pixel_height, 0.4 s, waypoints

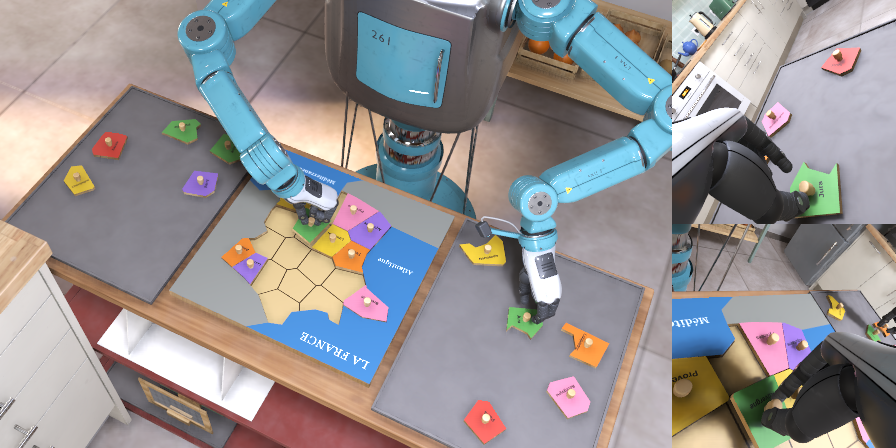R -31 1226 885, -13 99 2, 99 13 0, 2, tips 15 33 125, 16 56 126, 6 45 63. L 369 1221 687, 1 100 0, -35 1 94, 14, tips 15 -26 124, 15 -67 126, 7 -44 74. Base. Camera 1281, 1 81 58, 100 -1 0

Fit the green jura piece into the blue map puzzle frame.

R313221047500499500498t502510497i501490497m500500500 L527314034500500500488t500491500i500509500m500500500 B500500500
